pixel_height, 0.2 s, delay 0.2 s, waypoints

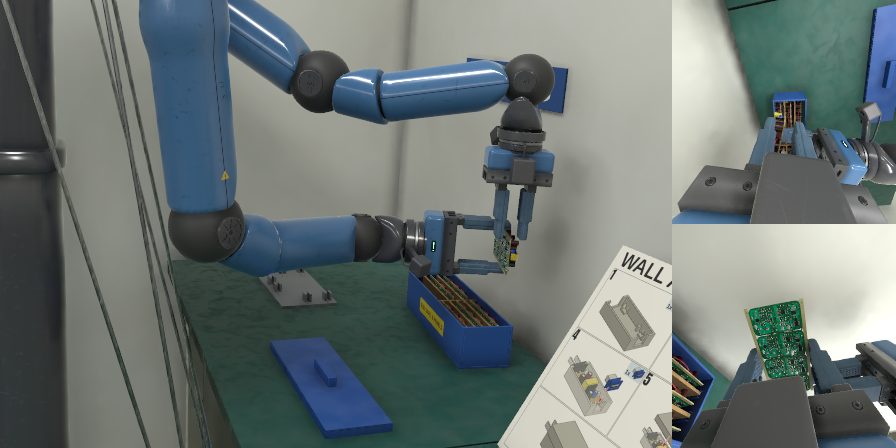R 277 321 1220, 100 0 -4, 0 -100 0, 60. L 278 280 1165, -1 100 -1, -100 -1 4, 24. Base. Camera 511, 1 24 97, 100 -5 0

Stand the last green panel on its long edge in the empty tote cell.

R499245190499500500496 L509230228501499499476 B500500500
